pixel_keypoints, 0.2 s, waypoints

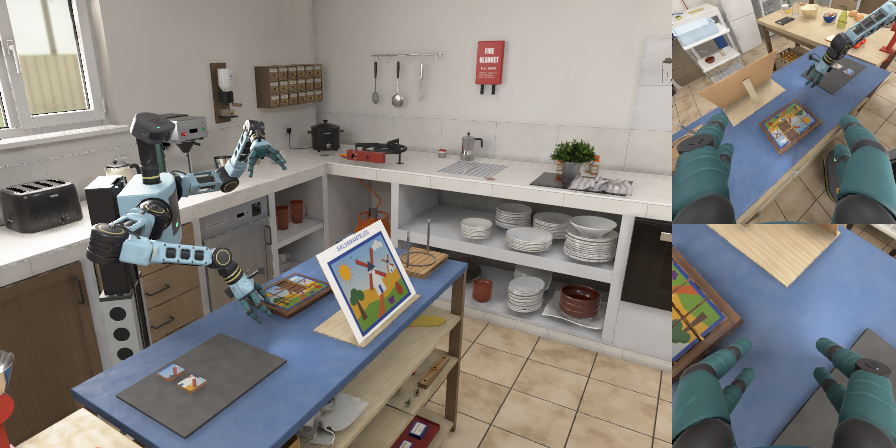R -229 266 1562, 55 75 36, 15 34 -93, 66, tips 19 -41 131, 19 41 131, -19 42 131, -19 -41 131. L -265 -216 1919, 31 78 -54, -95 23 -20, 112, tips 19 66 131, 19 -66 131, -19 -66 131, -19 66 131. Base. Camera 848, -2 -95 -32

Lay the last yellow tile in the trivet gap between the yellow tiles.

R389598468415631466408656457t500500500i500500500m500501500r500499500 L423382500414420500447409500 B500500500
